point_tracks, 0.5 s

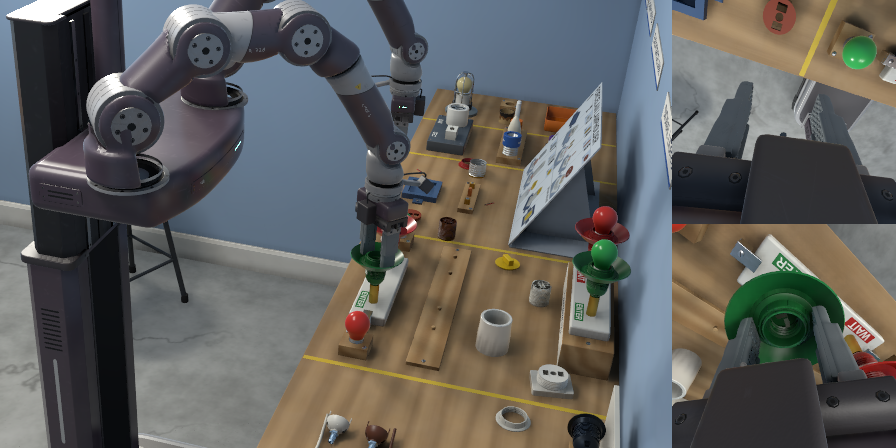R 78 56 1742, -6 88 47, -58 -41 70, 50. L 139 -172 2037, -6 88 47, -11 46 -88, 54. Base. Camera 1792, 5 -88 -47
0: (381.9, 195.2, 1.686)
1: (388.0, 260.9, 1.717)
2: (365.2, 244.8, 1.766)
10: (403.3, 92.5, 1.981)
11: (397.4, 151.1, 2.005)
12: (399.2, 137.9, 2.070)
base: (0.000, 0.000, 0.000)

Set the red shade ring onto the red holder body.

0: (373.6, 184.9, 1.628)
1: (385.2, 250.7, 1.668)
2: (352.1, 239.1, 1.699)
10: (403.4, 92.6, 1.981)
11: (397.5, 151.2, 2.005)
12: (399.2, 137.9, 2.070)
